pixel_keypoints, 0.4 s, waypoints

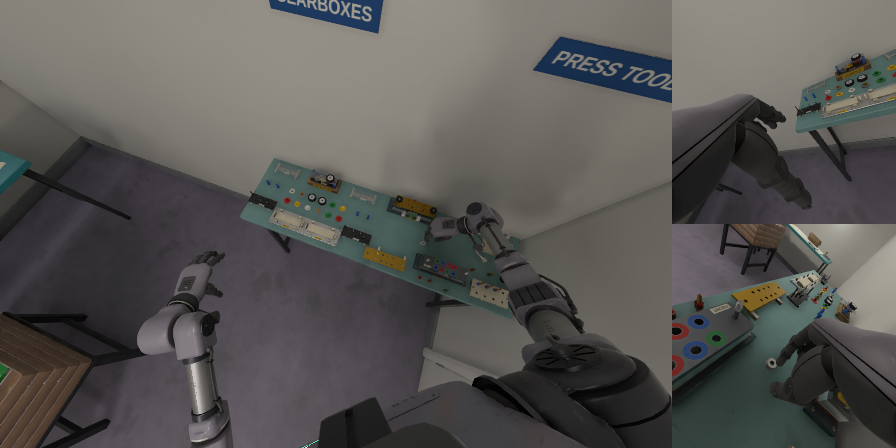R 393 62 934, -1 38 93, -99 -14 5, 12, tips 15 28 124, 22 66 125, 5 44 74, -11 40 66, -27 38 59. L -354 154 693, 1 14 99, 10 98 -14, 96, tips 15 12 123, 26 -105 124, 5 -106 125, -16 -106 122, -40 -102 103. Base. Camera 933, 0 -36 -93

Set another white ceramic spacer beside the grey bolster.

R619502505606521502602517505t500501500i500500500m500500499r500500500l500500500 L358580500 B500500500
